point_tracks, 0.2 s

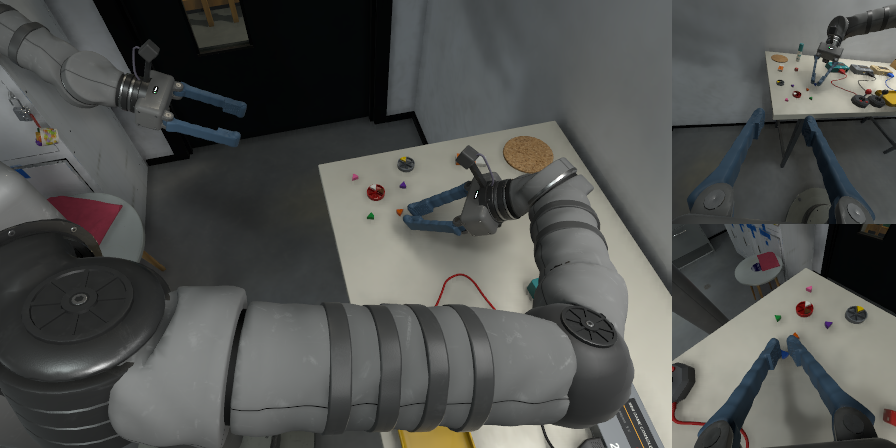R 145 -14 824, -67 13 73, 39 -78 49, 10. L -188 -186 829, 93 22 28, -4 84 -54, 60. Camera 727, -5 -54 -84
0: (472.3, 205.0, 0.737)
1: (411.3, 221.6, 0.817)
2: (416.3, 208.8, 0.832)
10: (165.5, 102.5, 0.795)
11: (229.5, 138.0, 0.807)
12: (236.5, 106.9, 0.851)

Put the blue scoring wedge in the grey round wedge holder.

0: (467.8, 181.3, 0.760)
1: (410.4, 195.6, 0.846)
2: (416.2, 185.1, 0.859)
10: (165.5, 102.4, 0.795)
11: (229.5, 138.0, 0.807)
12: (236.5, 106.8, 0.851)
